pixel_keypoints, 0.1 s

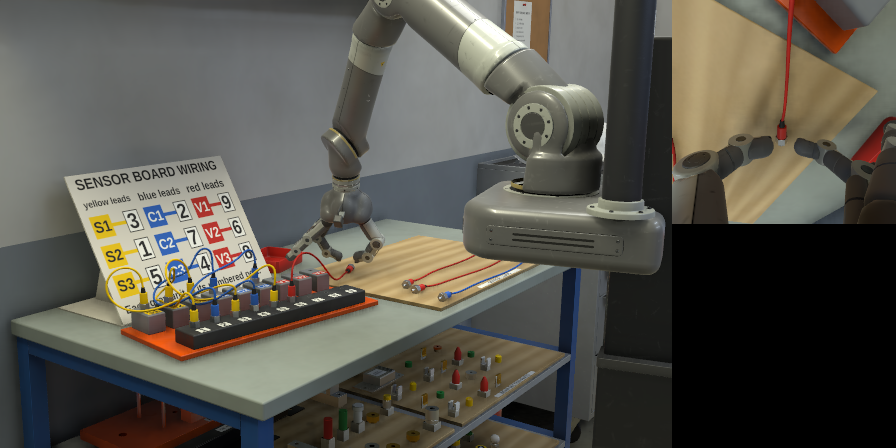R 27 79 1945, 3 90 43, -97 -9 24, 24, tips 0 -25 158, 30 124 157, 0 23 160, -30 122 159. Base. Camera 506, 1 -98 -20

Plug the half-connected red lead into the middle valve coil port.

R510491501522564501500561502t500500500i500499500m500501499r500503497 B500500500
